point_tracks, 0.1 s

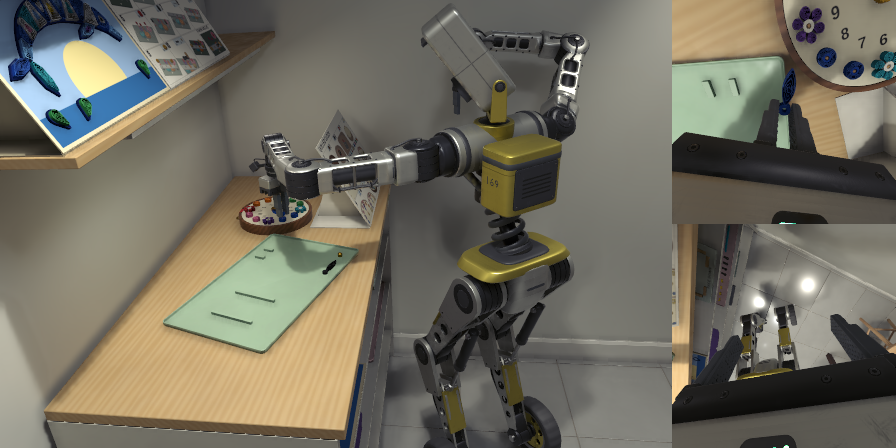R 435 -374 1885, 7 90 44, 89 -25 37, 110. L -159 -38 1764, 8 90 43, 70 -36 61, 14. Base. Camera 823, -7 -90 -44
0: (472.6, 67.8, 1.832)
1: (454.8, 109.5, 1.860)
2: (487.6, 102.3, 1.909)
10: (276.8, 172.8, 1.713)
11: (285.9, 208.4, 1.775)
12: (277.3, 212.3, 1.754)
base: (0.000, 0.000, 0.000)

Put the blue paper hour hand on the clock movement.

0: (472.6, 67.8, 1.832)
1: (454.8, 109.6, 1.860)
2: (487.6, 102.3, 1.909)
10: (273.5, 166.2, 1.764)
11: (279.9, 201.7, 1.824)
12: (276.1, 204.2, 1.809)
